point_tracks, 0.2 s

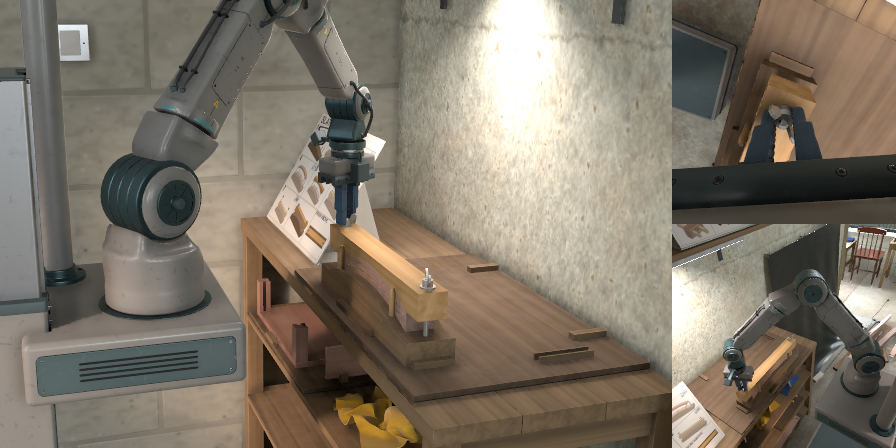R 20 -13 1768, -2 97 26, 70 -17 69, 16. Base. Camera 596, 1 -97 -26
0: (346.3, 155.3, 1.737)
1: (338.6, 217.8, 1.755)
2: (351.5, 214.7, 1.780)
base: (0.000, 0.000, 0.000)

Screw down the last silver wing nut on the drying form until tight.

0: (346.6, 155.4, 1.737)
1: (342.2, 217.4, 1.760)
2: (348.4, 215.5, 1.775)
base: (0.000, 0.000, 0.001)
